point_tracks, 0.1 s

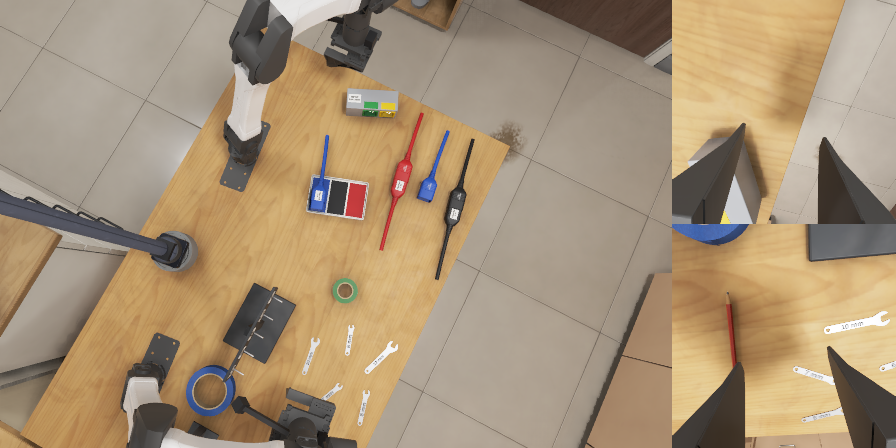R -115 397 883, -9 10 99, 35 -93 13, 75. L -2 -432 1034, -6 22 97, 42 -88 22, 67. Camera 1916, 0 -14 -99
0: (278.7, 430.0, 0.764)
1: (273.1, 429.6, 0.877)
2: (289.4, 386.1, 0.889)
10: (337.1, 18.0, 0.917)
11: (341.3, 38.0, 1.043)
12: (326.9, 65.3, 1.024)

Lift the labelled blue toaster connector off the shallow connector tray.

10: (335.8, 20.5, 0.916)
11: (340.1, 42.3, 1.041)
12: (326.3, 66.6, 1.023)
